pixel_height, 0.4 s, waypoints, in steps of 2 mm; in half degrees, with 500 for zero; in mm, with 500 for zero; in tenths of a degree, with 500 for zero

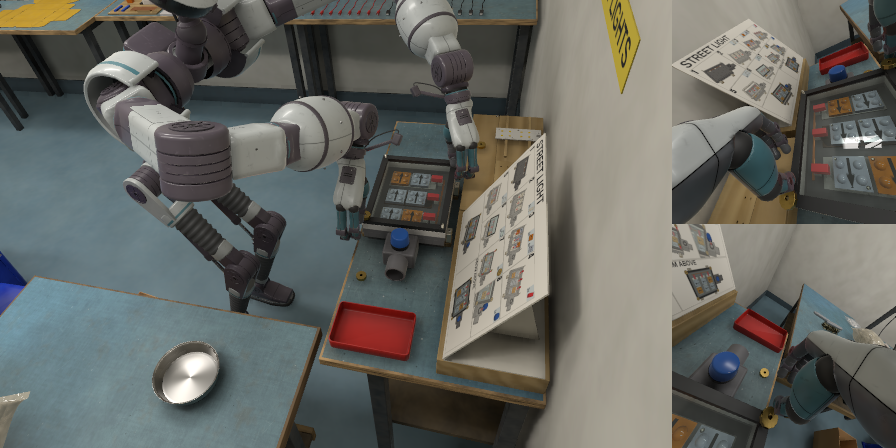R -52 851 829, 0 100 0, -35 0 -94, 32, tips 22 36 152, 33 88 154, 9 89 154. L 226 853 1014, 0 100 0, -25 0 97, 32, tips 22 -36 152, 34 -88 154, 9 -89 154. Base. Camera 1769, -8 71 70, 99 12 0

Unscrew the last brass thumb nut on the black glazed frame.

R361225459500500500509t499490501i500500500m500501500 L463164458500500500508t499509501i500500500m500500500 B500500500
